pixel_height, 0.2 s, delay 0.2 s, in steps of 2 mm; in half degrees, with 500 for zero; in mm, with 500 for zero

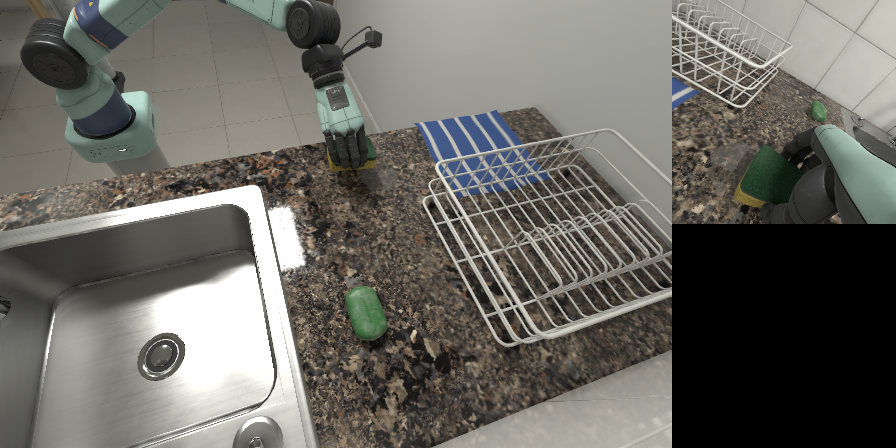R 65 458 461, 21 97 -8, 27 -14 -95, 49, tips 17 13 125, 21 78 126, 4 76 126, -13 73 122, -28 74 109. Camera 1428, 5 85 53, 100 -6 0

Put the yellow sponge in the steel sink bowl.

R336165491500500500485t498506500i500498500m500498499r500498500l500500500
